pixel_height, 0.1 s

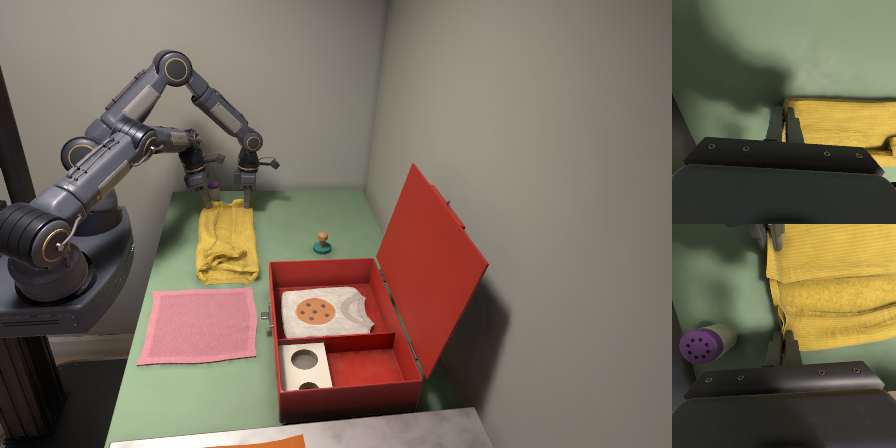R -366 786 1407, 27 96 -4, 14 -8 -99, 4. L -244 789 1430, -5 99 -10, 17 -9 -98, 5. Base. Camera 815, 4 51 86, 100 -7 0

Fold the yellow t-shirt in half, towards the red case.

R208202035500500500497 L246202033500500500495
